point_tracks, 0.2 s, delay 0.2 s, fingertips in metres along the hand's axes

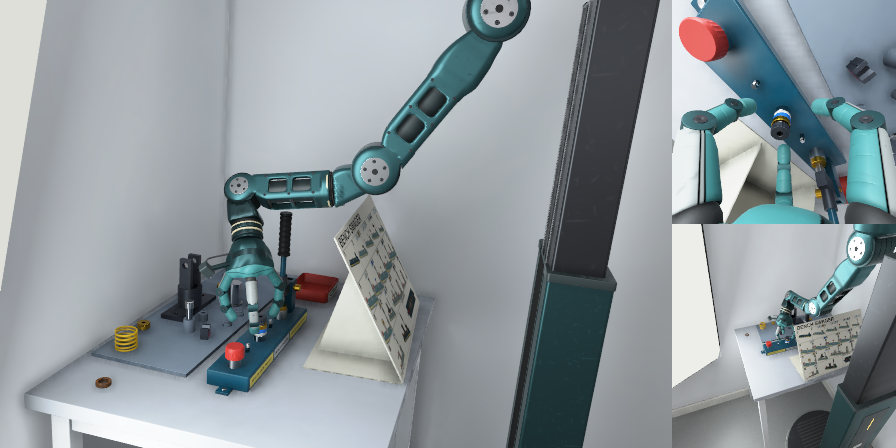R -161 181 1189, 3 96 26, -17 -25 95, 74, tips 0 -45 152, 39 23 152, -39 23 152. Base. Camera 563, 8 -97 -25
0: (248.1, 257.3, 1.158)
1: (253.4, 325.8, 1.145)
2: (251.5, 306.6, 1.234)
3 thumb: (0.000, -0.045, 0.152)
4 index: (0.039, 0.023, 0.152)
5 middle: (-0.039, 0.023, 0.152)
base: (0.000, 0.000, 0.000)

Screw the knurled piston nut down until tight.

0: (250.2, 256.2, 1.154)
1: (251.3, 325.3, 1.140)
2: (244.9, 305.7, 1.228)
3 thumb: (0.000, -0.045, 0.153)
5 middle: (-0.040, 0.023, 0.152)
